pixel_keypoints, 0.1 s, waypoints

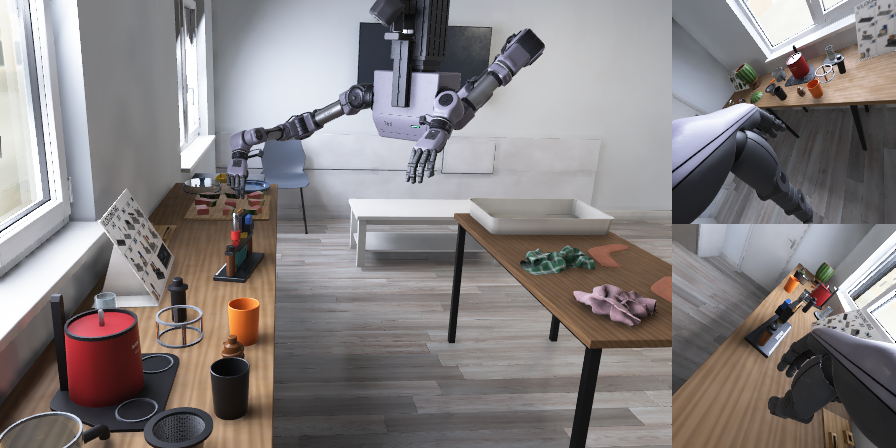R -372 -118 2321, -3 96 26, 1 27 -96, 37, tips 15 21 124, 23 73 126, 5 73 125, -11 40 66, -27 37 59. L 250 -142 1717, -3 96 28, 62 -20 76, 96, tips 15 12 123, 26 -105 124, 5 -106 125, -16 -106 122, -40 -102 103. Base. Camera 743, 3 -96 -28

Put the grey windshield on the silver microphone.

R406416544408457543406461543t500500500m500500500r500500500l500501498 L587365500594422500574430500 B500500500
